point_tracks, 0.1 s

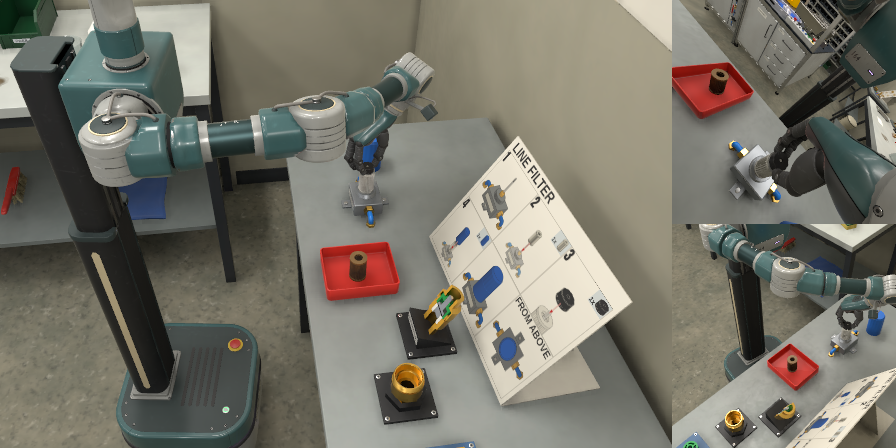R 70 -133 1343, -2 71 70, -89 30 -33, 20, tips 14 28 124, 26 62 126, 7 64 125, -10 43 56, -22 41 51. Base. Camera 968, 1 -71 -70
0: (369.4, 119.6, 1.259)
1: (374.1, 161.6, 1.350)
2: (358.3, 166.4, 1.337)
3: (0.014, 0.028, 0.124)
4: (0.026, 0.062, 0.126)
5: (0.007, 0.064, 0.125)
6: (-0.010, 0.043, 0.056)
7: (-0.022, 0.041, 0.051)
base: (0.000, 0.000, 0.000)

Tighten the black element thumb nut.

0: (369.4, 119.4, 1.259)
1: (371.8, 163.9, 1.343)
2: (360.7, 163.4, 1.343)
3: (0.022, 0.057, 0.114)
4: (0.022, 0.046, 0.120)
5: (0.006, 0.050, 0.119)
7: (-0.021, 0.041, 0.051)
